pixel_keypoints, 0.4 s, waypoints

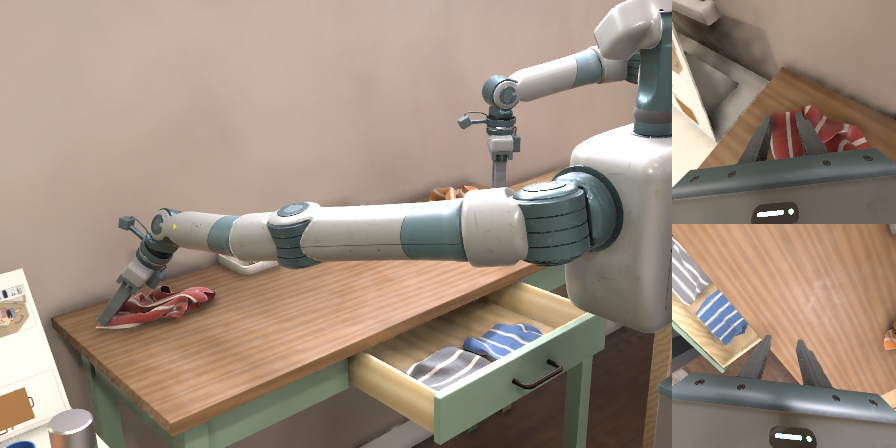R 384 -54 1889, 4 94 34, 10 -34 93, 47. L -481 190 1695, -60 71 38, 17 -35 92, 42. Base. Camera 1622, -4 -94 -34

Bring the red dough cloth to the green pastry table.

R661391500 L302575500280624498268641502 B500500500
